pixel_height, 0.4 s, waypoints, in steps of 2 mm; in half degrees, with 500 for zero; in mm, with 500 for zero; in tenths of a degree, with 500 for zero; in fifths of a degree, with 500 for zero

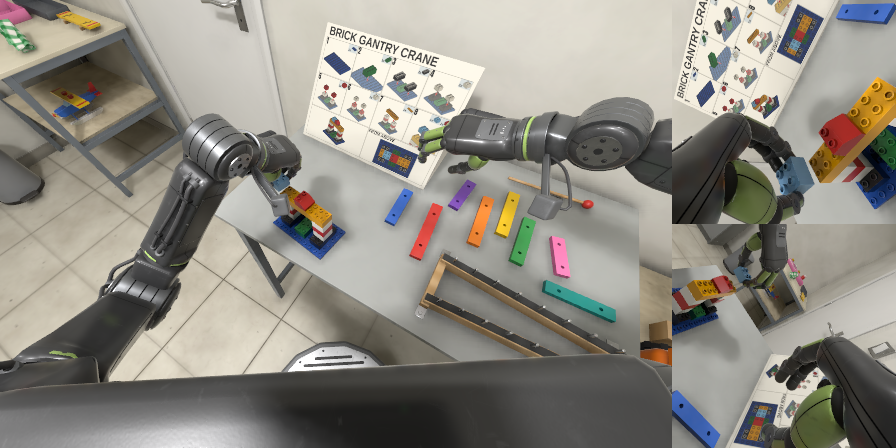R 195 349 363, -11 89 45, -90 -29 34, 44, tips 15 17 124, 23 76 125, 6 76 125, -10 40 66, -21 39 60. L -123 412 381, -29 92 28, -69 0 -72, 26, tips 15 -26 124, 24 -66 126, 6 -67 125, -10 -42 56, -22 -42 51. Base. Head -3 57. Camera 1359, 0 84 54, 100 0 0

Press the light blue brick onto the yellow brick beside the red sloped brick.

R439161505500500500501t500500500i500499500m500499500r500500500l500500499 L290185466500491500485t503474491i498514495m500513495r500499500l500500500 B500500500 E501500
